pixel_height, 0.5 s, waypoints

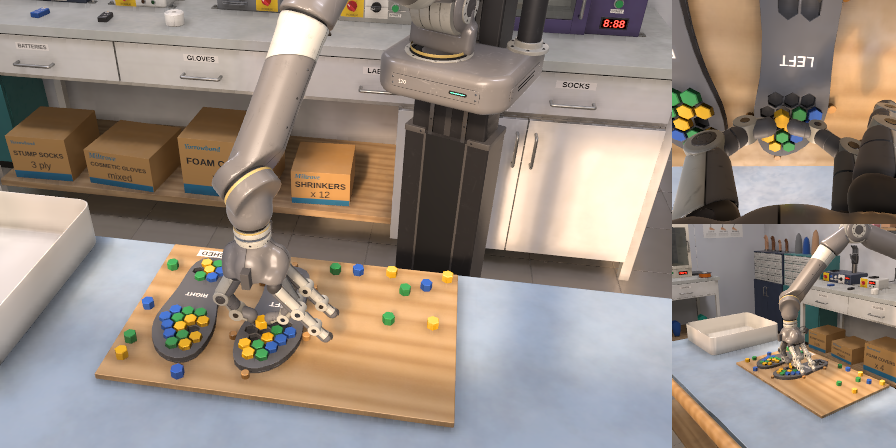R -119 806 888, 4 100 0, 99 -4 -16, 12, tips 0 -22 158, 30 118 163, 0 14 161, -30 117 163. Base. Camera 862, 1 56 83, 100 -1 0

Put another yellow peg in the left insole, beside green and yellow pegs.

R263324048500499500497t500501499i500502499m500498499r500502499 B500500500
